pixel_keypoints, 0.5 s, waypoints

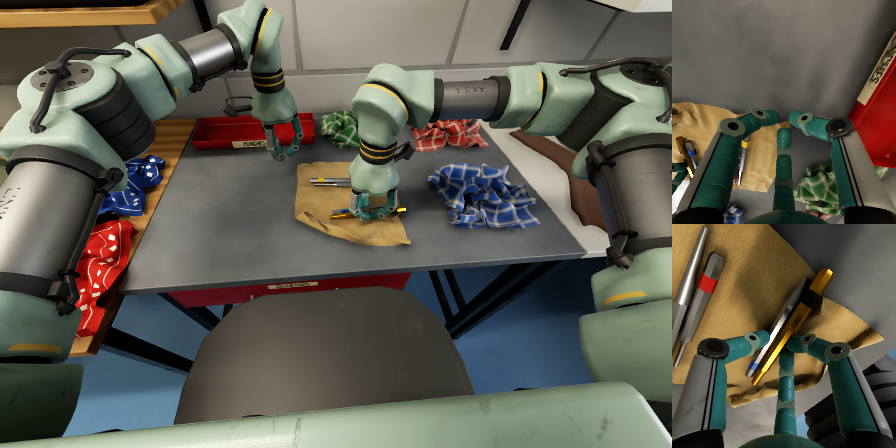R 68 -26 540, 0 61 79, 14 78 -61, 16, tips 0 -27 146, 11 7 144, -5 7 144. L -129 -177 608, 0 62 78, -72 -54 43, 15, tips 0 16 146, 14 -7 147, -13 -8 147. Base. Head -5 51. Camera 1207, 0 -62 -78

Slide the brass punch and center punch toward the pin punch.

R531409517525470504526481521t500504499i500499500m500495499 L437317500441385502452396497t500500501i500500500m499500500 B500500500
